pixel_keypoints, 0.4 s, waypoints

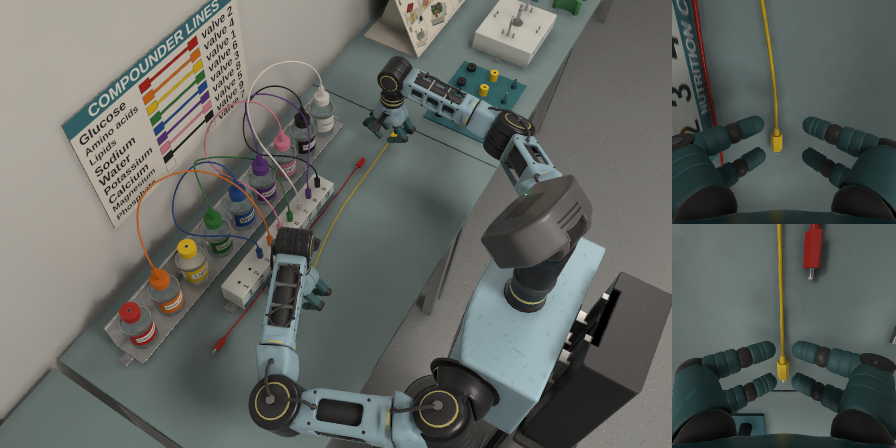R 138 -231 1664, -1 56 83, -85 -43 28, 13, tips 19 -15 109, 19 15 109, -19 15 109, -19 -15 109. L -81 163 1386, -1 56 83, 89 38 -25, 33, tips 19 24 110, 19 -25 111, -19 -26 111, -19 26 111. Base. Camera 1281, 1 -56 -83

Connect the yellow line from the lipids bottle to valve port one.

R554322500555372501546367499t500500500i500500500m500501500r500499500 L455567509464611510451602506t500491499i500510498m500510498r500490498 B500500500
